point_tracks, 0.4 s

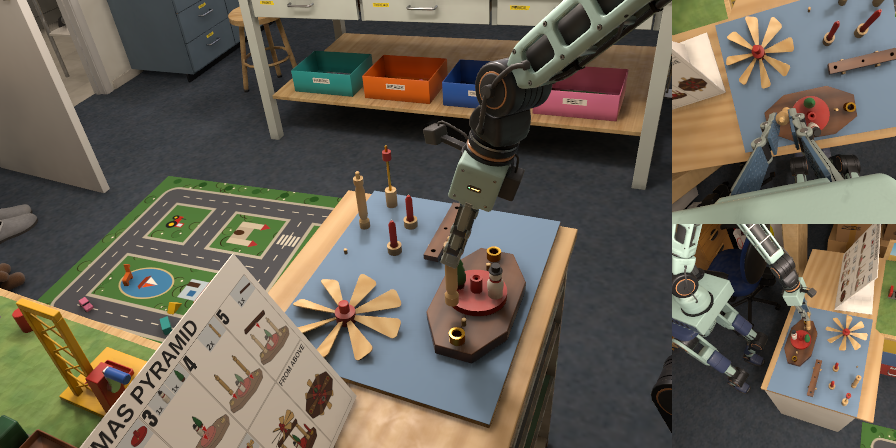R 178 37 923, -12 72 68, 41 -59 70, 18. Camera 788, -14 -79 -60
0: (475.7, 186.7, 0.841)
1: (450.4, 255.5, 0.910)
2: (457.3, 239.9, 0.936)

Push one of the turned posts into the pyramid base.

0: (489.2, 199.1, 0.831)
1: (464.9, 264.5, 0.905)
2: (468.1, 255.8, 0.919)
